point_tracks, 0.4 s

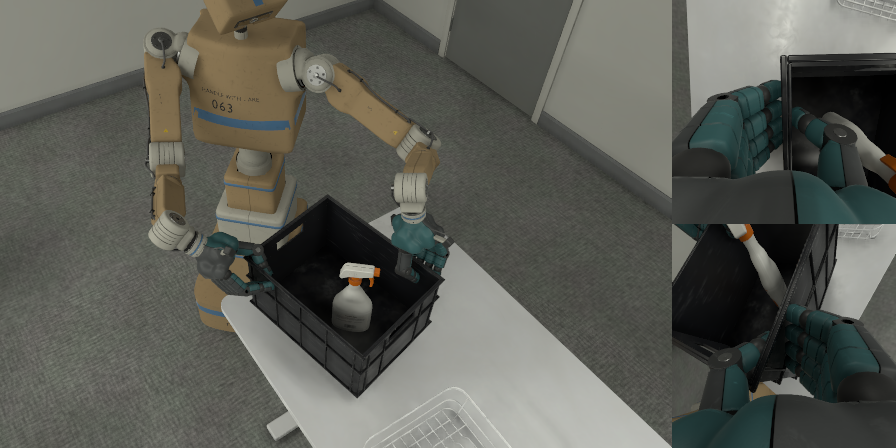R -193 141 1500, 75 47 46, -37 88 -31, 8, tips 0 -21 179, 43 12 183, 14 12 183, -14 12 183, -43 12 183. L 217 122 1541, 15 78 60, -69 52 -50, 4, tips 0 19 180, 43 -11 183, 14 -10 183, -14 -10 183, -43 -11 183. Camera 1458, 4 -67 -75
0: (220.0, 257.0, 1.445)
1: (261.7, 273.0, 1.504)
2: (257.3, 283.0, 1.496)
3: (0.000, -0.021, 0.179)
4: (0.043, 0.012, 0.183)
5: (0.014, 0.012, 0.183)
6: (-0.014, 0.012, 0.183)
7: (-0.043, 0.012, 0.183)
10: (414.5, 234.3, 1.469)
11: (414.8, 272.0, 1.535)
12: (420.5, 266.9, 1.547)
13: (0.000, 0.019, 0.180)
14: (0.043, -0.011, 0.183)
15: (0.014, -0.010, 0.183)
16: (-0.014, -0.010, 0.183)
17: (-0.043, -0.011, 0.183)

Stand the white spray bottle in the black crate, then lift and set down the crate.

0: (220.3, 263.2, 1.464)
1: (261.3, 279.1, 1.523)
2: (258.3, 286.2, 1.516)
3: (0.000, -0.004, 0.171)
4: (0.043, 0.005, 0.180)
5: (0.014, 0.005, 0.180)
6: (-0.014, 0.005, 0.180)
7: (-0.043, 0.005, 0.180)
10: (412.9, 239.9, 1.486)
11: (413.8, 276.7, 1.553)
12: (418.4, 272.5, 1.563)
13: (0.000, -0.002, 0.170)
14: (0.043, -0.001, 0.179)
15: (0.014, -0.002, 0.180)
16: (-0.014, -0.002, 0.180)
17: (-0.043, 0.000, 0.178)
